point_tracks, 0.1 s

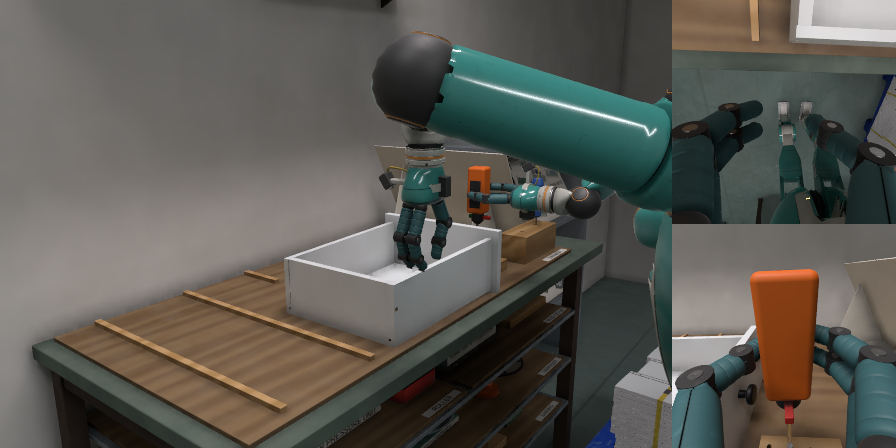R 332 -70 1425, -80 -10 58, 59 -20 78, 35, tips 0 -24 145, 12 28 146, -12 28 146. L 144 50 979, 5 96 27, 66 -24 71, 40, tips 0 29 145, 12 -27 146, -12 -28 146. Base. Camera 480, -3 -97 -24
0: (528.1, 197.1, 1.355)
1: (472.3, 194.8, 1.403)
2: (482.0, 191.1, 1.447)
3: (0.000, -0.024, 0.145)
4: (0.012, 0.028, 0.146)
5: (-0.012, 0.028, 0.146)
10: (424.5, 180.9, 0.946)
11: (435.4, 249.4, 1.000)
12: (414.5, 259.5, 0.957)
13: (0.000, 0.029, 0.145)
14: (0.012, -0.027, 0.146)
15: (-0.012, -0.028, 0.146)
base: (0.000, 0.000, 0.000)

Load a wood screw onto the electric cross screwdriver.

0: (528.8, 198.3, 1.355)
1: (474.3, 195.5, 1.409)
2: (481.4, 192.7, 1.441)
3: (0.000, 0.007, 0.129)
4: (0.012, 0.000, 0.136)
5: (-0.012, 0.000, 0.136)
10: (424.8, 181.1, 0.946)
11: (435.7, 249.5, 1.000)
12: (414.7, 259.7, 0.957)
13: (0.000, 0.030, 0.145)
14: (0.012, -0.028, 0.146)
